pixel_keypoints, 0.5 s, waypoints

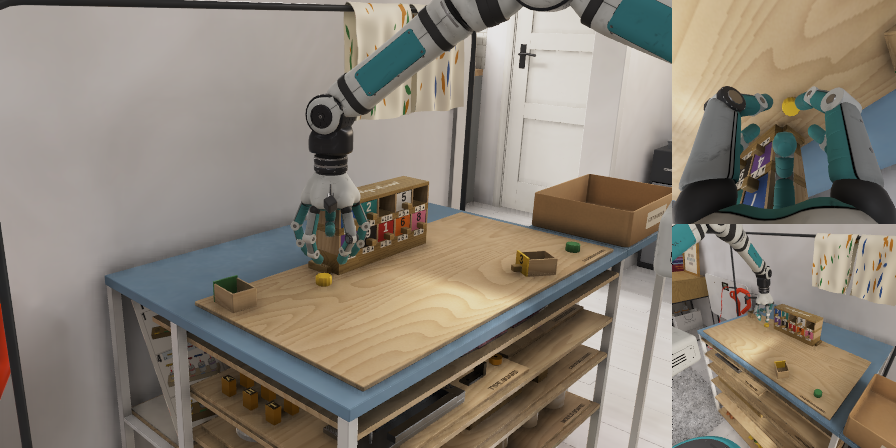R -10 49 1226, -1 95 31, -59 -25 77, 49, tips 0 -35 147, 33 -11 146, 24 34 147, 13 -17 93, -39 -13 147. Base. Camera 487, 1 -96 -30

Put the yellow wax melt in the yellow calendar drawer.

R487443508496544506477529507t500500500i500500500m500500500r499500500l500500500 B500500500
